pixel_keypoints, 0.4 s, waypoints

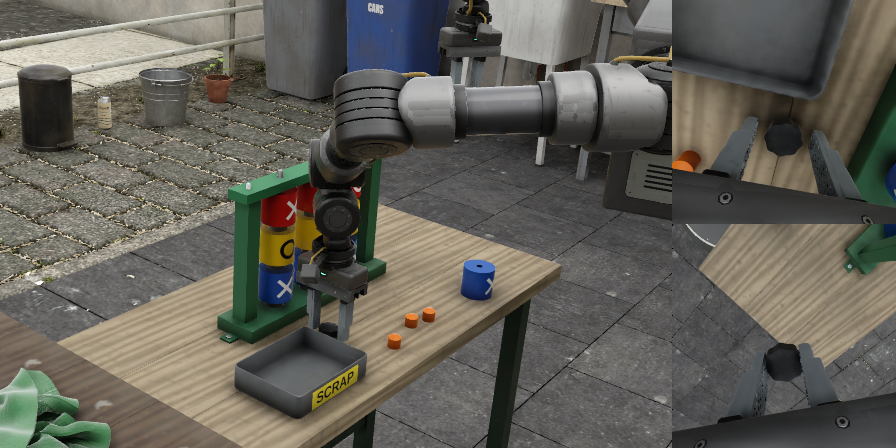R 247 -254 1833, -6 92 38, -94 8 -34, 29. L -12 170 1565, -6 92 38, -79 -28 55, 50. Base. Camera 783, 6 -92 -38

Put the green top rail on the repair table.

R634210500634302499617304501 L497537495476626495510648495 B500500500
